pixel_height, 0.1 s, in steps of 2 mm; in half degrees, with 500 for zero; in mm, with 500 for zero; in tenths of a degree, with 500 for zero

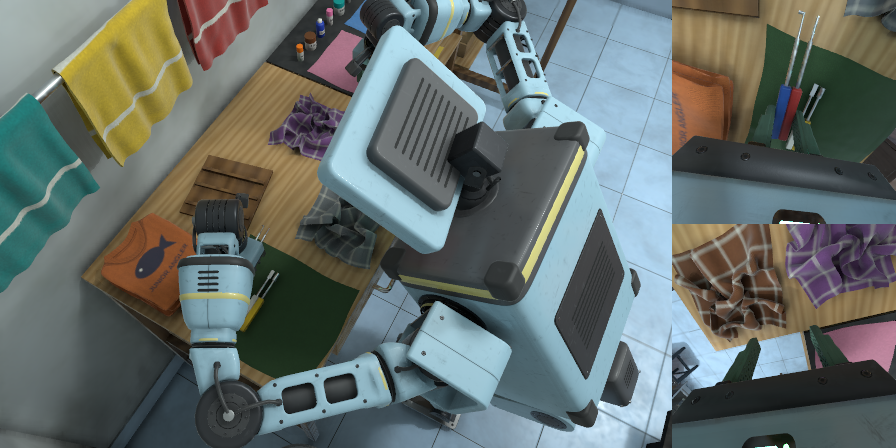R 82 902 850, 1 100 -1, -86 1 51, 70. L -209 943 414, -1 100 2, 91 1 -41, 25. Base. Camera 1811, -1 88 48, 100 2 0

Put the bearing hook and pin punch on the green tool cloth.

R376091455 L242282430499503499495 B500500500
